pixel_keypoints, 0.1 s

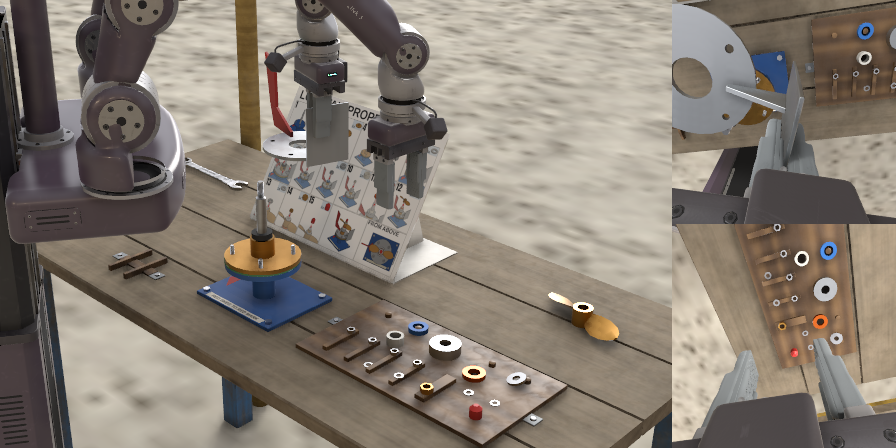R 97 -46 1608, 1 91 42, 76 -28 59, 52. L -28 -161 1798, 0 91 42, 45 38 -81, 7. Base. Camera 945, 0 -91 -42

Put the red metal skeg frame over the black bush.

R563342497544464498579445498 L481254497484359499479353496 B491462545
